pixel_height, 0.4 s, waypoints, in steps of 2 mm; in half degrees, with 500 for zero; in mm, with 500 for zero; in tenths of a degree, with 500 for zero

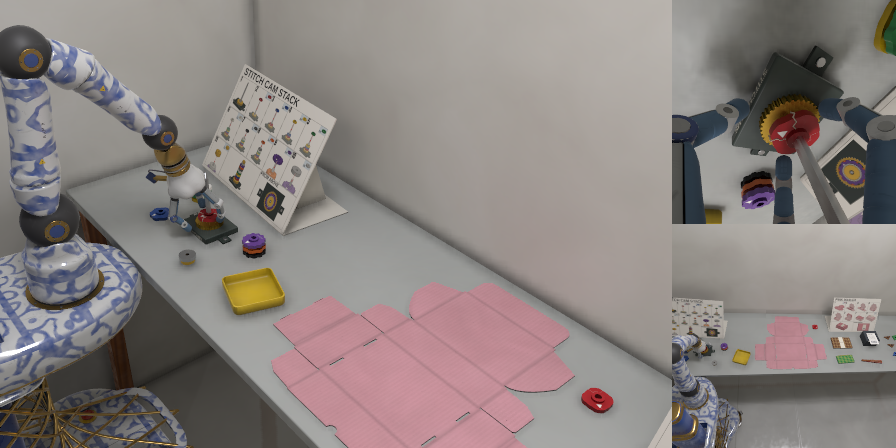R -298 896 1426, 25 95 21, 74 -32 60, 71, tips 0 -44 147, 38 22 147, -38 22 147. Base. Camera 1719, 1 54 84, 100 -2 0

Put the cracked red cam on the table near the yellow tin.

R202216409500500500496t500503500i497498500m503498500
